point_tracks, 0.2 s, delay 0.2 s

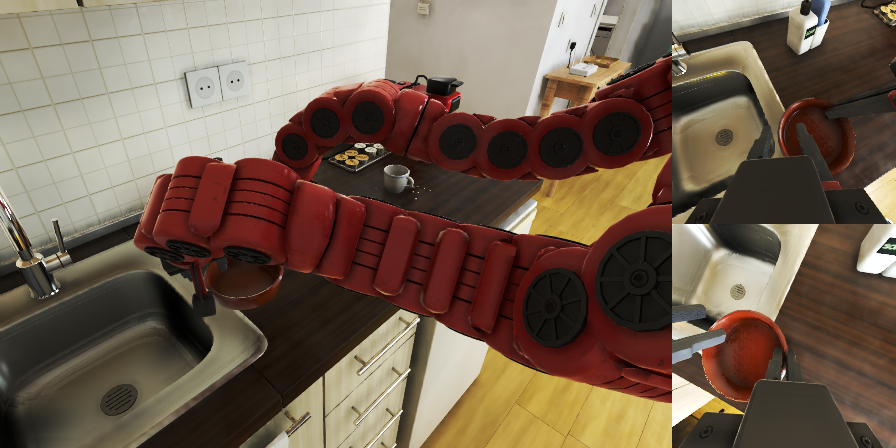R -129 51 714, -36 75 56, 42 -40 81, 6. L -203 71 634, -16 33 93, 91 -32 27, 36. Camera 1459, 1 -82 -57
0: (281.3, 198.9, 0.647)
1: (257.9, 255.4, 0.704)
2: (266.1, 248.7, 0.724)
10: (193.4, 247.5, 0.523)
11: (223.5, 262.2, 0.642)
12: (188.0, 274.8, 0.627)

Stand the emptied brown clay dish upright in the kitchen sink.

0: (281.5, 198.4, 0.647)
1: (258.8, 254.3, 0.705)
2: (265.3, 249.2, 0.722)
10: (197.5, 265.7, 0.538)
11: (226.0, 276.1, 0.657)
12: (191.5, 288.8, 0.642)
